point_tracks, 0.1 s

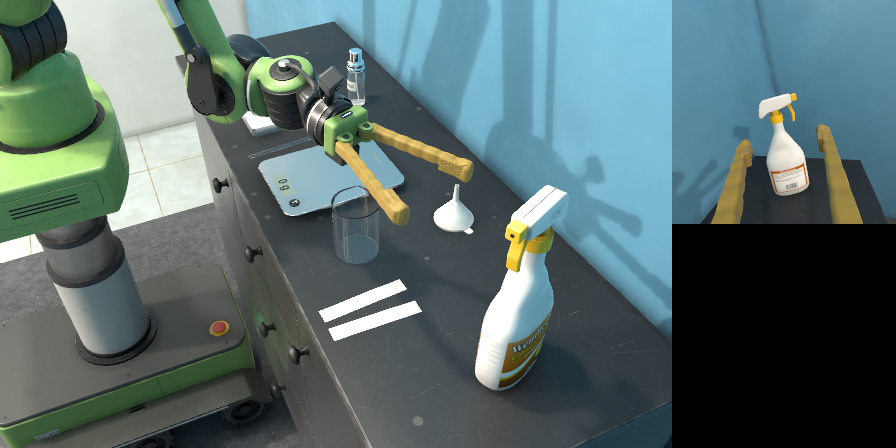R 111 -38 700, 67 54 -51, -74 46 -48, 96. Camera 658, -5 -75 -66
0: (359.4, 139.7, 0.761)
1: (464.1, 168.1, 0.728)
2: (396.8, 212.4, 0.672)

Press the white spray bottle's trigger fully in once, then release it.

done
